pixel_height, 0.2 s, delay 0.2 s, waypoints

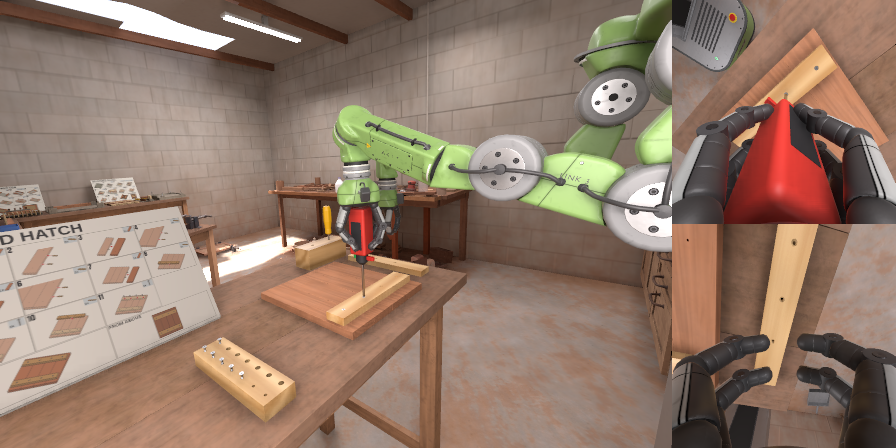R 159 256 981, 0 100 0, 46 0 89, 24, tips 18 -20 130, 18 20 131, -18 20 131, -18 -20 131. L 48 195 673, 3 100 1, -100 3 -9, 18, tips 20 16 144, 18 -18 145, -18 -17 145, -18 18 145. Base. Camera 364, -1 21 98, 100 6 0

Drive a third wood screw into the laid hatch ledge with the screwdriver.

R387233108501500502501t500500501i500501500m500500500r500500500 L356231199499501501485t497470483i504544470m500542471r500457472 B500500501
